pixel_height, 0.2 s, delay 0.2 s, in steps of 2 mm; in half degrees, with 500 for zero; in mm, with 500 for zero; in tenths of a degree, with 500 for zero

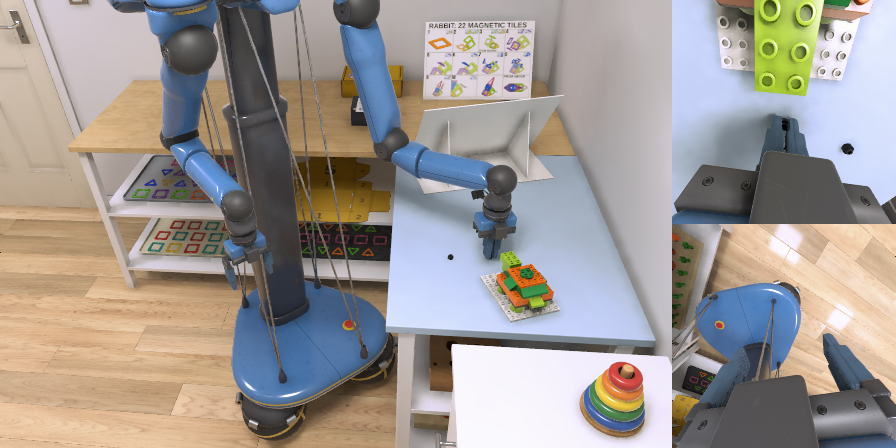R -270 981 1090, 0 100 0, -83 0 -56, 94. L 358 972 1136, 0 100 0, -99 0 -17, 8. Base. Camera 1756, -3 60 80, 100 5 0

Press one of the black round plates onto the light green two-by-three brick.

L496238422501498500493 B500500500
